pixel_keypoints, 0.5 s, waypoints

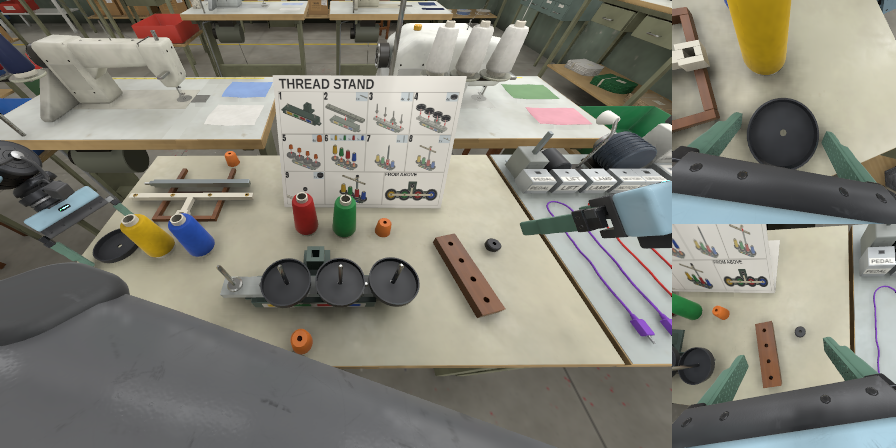R 343 -7 340, -13 14 98, 96 -21 16, 104. L -515 43 522, 44 72 55, -50 70 -52, 110. Base. Head 17 53. Camera 1220, 0 -60 -80

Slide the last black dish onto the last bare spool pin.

R855462500703500511744484490 L223467500259550519299504484 B500500500
